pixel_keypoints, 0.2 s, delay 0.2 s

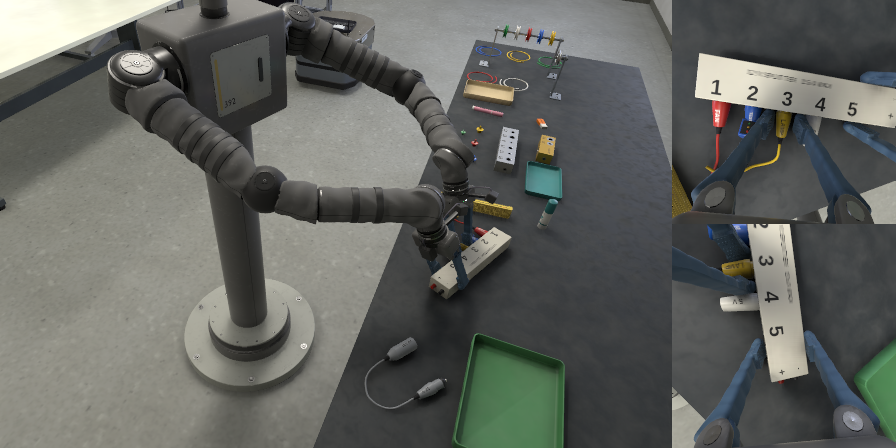R 281 129 1136, 38 67 63, 68 27 -69, 60. L 335 60 1225, 20 88 43, -73 43 -53, 30. Camera 872, 5 -74 -67

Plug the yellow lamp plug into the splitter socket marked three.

R600531501600570498624584503 L619470503616537501629522505
